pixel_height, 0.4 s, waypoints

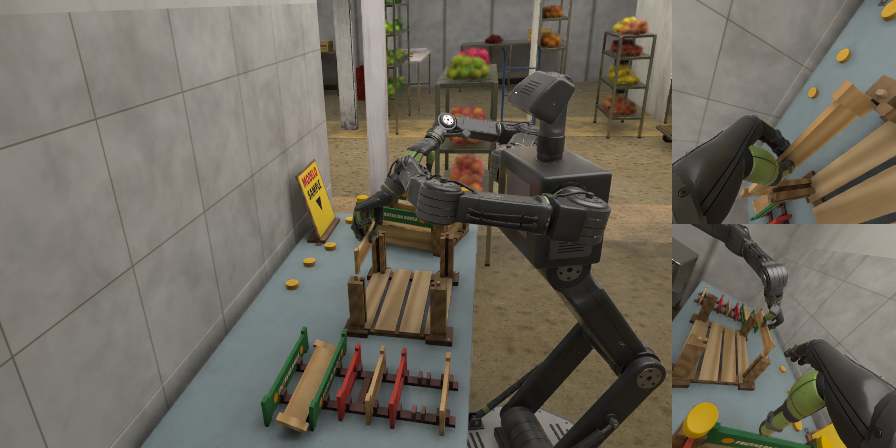R 233 527 1614, -28 91 -30, -63 -41 -66, 96, tips 15 -12 123, 21 106 124, 4 106 125, -13 107 122, -28 104 102. L 45 600 1321, -13 92 -36, 97 4 -25, 4, tips 15 -37 124, 23 -56 126, 7 -56 126, -10 -43 56, -22 -41 51. Base. Camera 804, -3 39 92, 100 7 0

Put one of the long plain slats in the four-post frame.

R417176276 L367240193502499500496t503484494i499509497m499507496r500500500l500500500 B500500500
